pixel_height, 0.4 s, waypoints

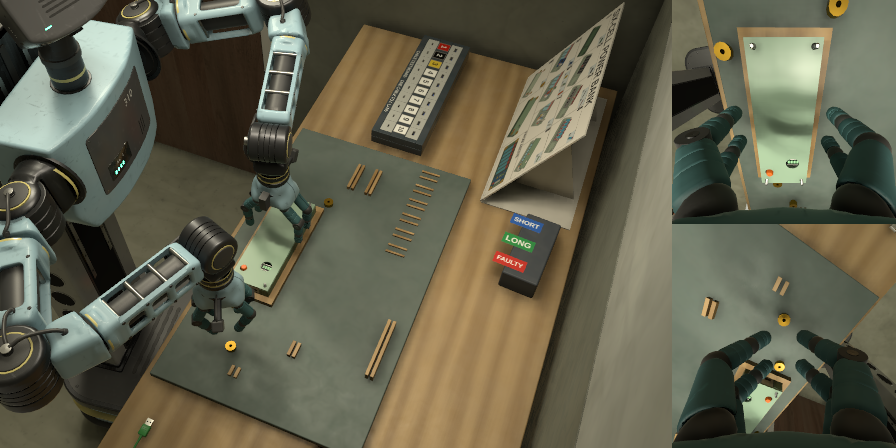R -194 1105 624, 0 100 0, -99 0 -12, 26, tips 19 -21 131, 19 21 131, -19 21 131, -19 -21 131. L -115 1122 849, 0 100 -1, 92 0 -40, 88, tips 18 52 131, 19 -52 131, -19 -52 132, -19 52 132. Base. Camera 1199, 0 80 60, 100 0 0

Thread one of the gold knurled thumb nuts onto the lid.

R223319090500475500499m500501500r500500500 L274215079500518500476t500488500i500512500m500510500r500490500
